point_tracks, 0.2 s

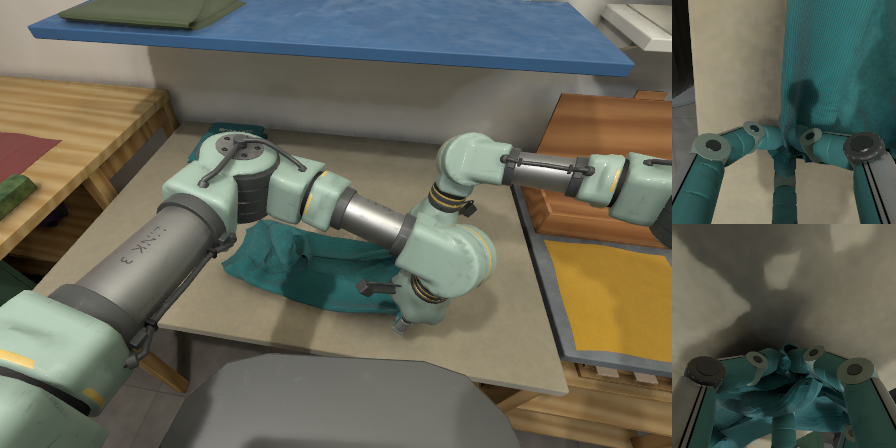R 163 72 655, -18 74 65, -5 65 -75, 6, tips 0 -11 145, 9 4 144, -10 5 145. L 126 162 579, -6 51 86, -46 -78 43, 3, tips 0 11 144, 8 -4 143, -7 -3 143. Base. Head 3 49. Camera 592, 0 -66 -75
0: (435.9, 214.1, 0.577)
1: (412.4, 253.2, 0.665)
2: (414.1, 262.3, 0.646)
3: (0.000, -0.011, 0.145)
4: (0.009, 0.004, 0.144)
5: (-0.010, 0.005, 0.145)
10: (423.4, 289.7, 0.476)
11: (400.4, 305.3, 0.584)
12: (407.3, 316.5, 0.575)
13: (0.000, 0.011, 0.144)
14: (0.008, -0.004, 0.143)
15: (-0.007, -0.003, 0.143)
base: (0.000, 0.000, 0.000)
head: (0.050, 0.849)

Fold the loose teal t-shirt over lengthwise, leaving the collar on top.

0: (434.2, 204.4, 0.563)
1: (411.7, 247.2, 0.648)
2: (413.1, 254.3, 0.633)
3: (0.000, -0.004, 0.141)
4: (-0.002, -0.001, 0.138)
5: (0.001, -0.001, 0.139)
10: (420.1, 280.9, 0.461)
11: (396.4, 296.4, 0.571)
12: (406.4, 312.3, 0.557)
13: (0.000, -0.007, 0.133)
14: (-0.015, 0.008, 0.125)
15: (0.016, 0.009, 0.125)
